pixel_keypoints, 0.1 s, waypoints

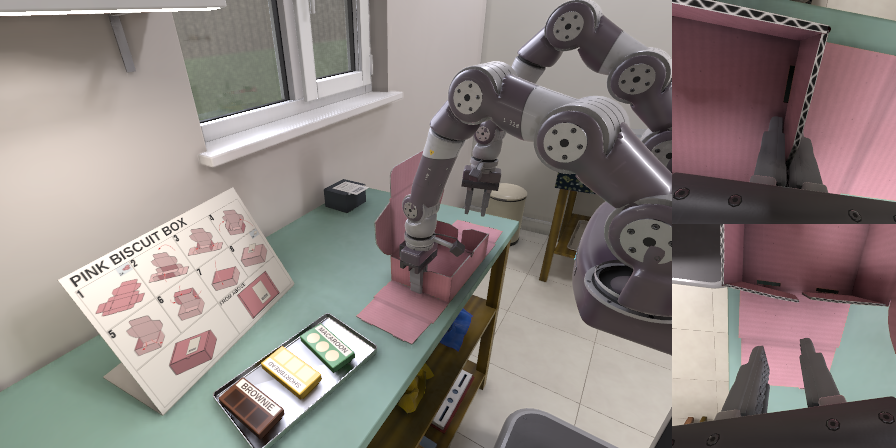R 400 -41 1044, 1 89 46, -93 -16 34, 32. L 205 155 910, 8 88 47, -64 41 -65, 6. Base. Camera 600, -8 -88 -47

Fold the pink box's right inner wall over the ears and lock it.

R654416543649475545636473526 L582533502579596504583591499 B500500500
